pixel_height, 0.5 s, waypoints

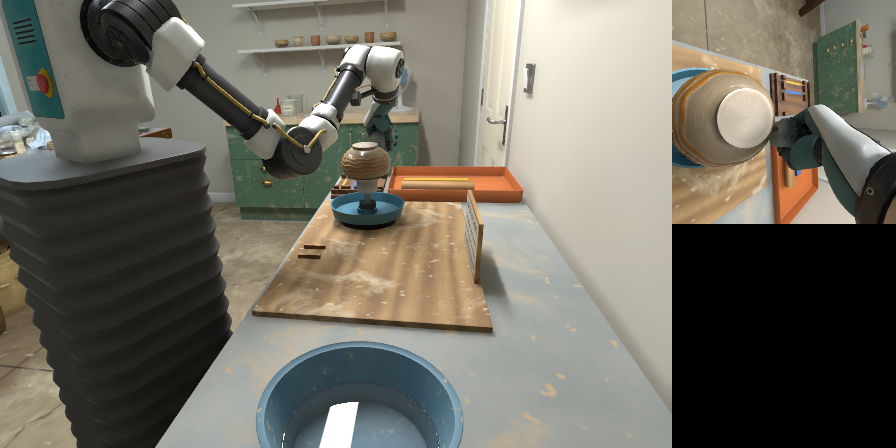R 129 220 1106, 43 90 5, -53 21 82, 0, tips 15 47 121, 23 58 125, 4 57 125, -12 53 121, -27 55 109. Base. Camera 412, -2 36 93, 100 5 0

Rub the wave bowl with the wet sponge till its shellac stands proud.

R388151177493494508500t503519491i498483493m500492496r500500500 B500500500
